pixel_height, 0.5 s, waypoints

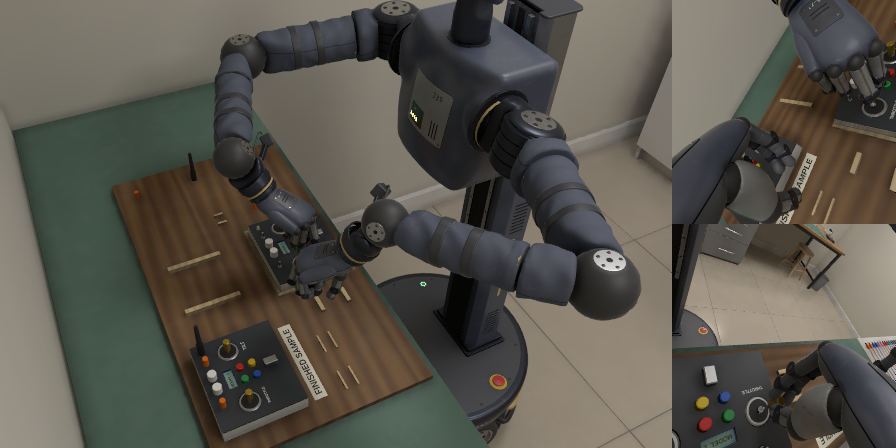R -63 921 902, 5 100 -2, 94 -5 -33, 2, tips 15 37 124, 24 53 125, 6 55 125, -10 42 56, -22 42 51. L -21 881 747, 0 100 0, 98 0 -18, 23, tips 15 -28 125, 23 -66 126, 7 -66 125, -10 -40 66, -22 -39 60. Base. Camera 1018, 1 69 72, 100 -1 0

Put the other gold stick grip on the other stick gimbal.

R299246085502500499498t501511496i499495498m500494498r500500500l500500501 L319290139500500500499t500500500i500499500m500499500r500500499l500500500
